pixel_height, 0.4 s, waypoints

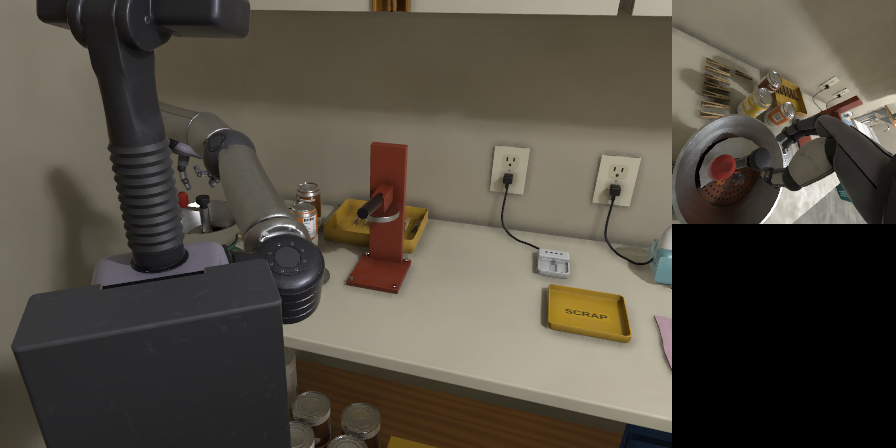R -313 454 1140, 0 100 0, 92 0 40, 39, tips 13 14 104, 20 65 105, 5 65 105, -8 34 55. Base. Camera 671, -1 44 90, 100 2 0

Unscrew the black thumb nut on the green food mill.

R202195186500500500501t500500500i500500500m500500500r500500500
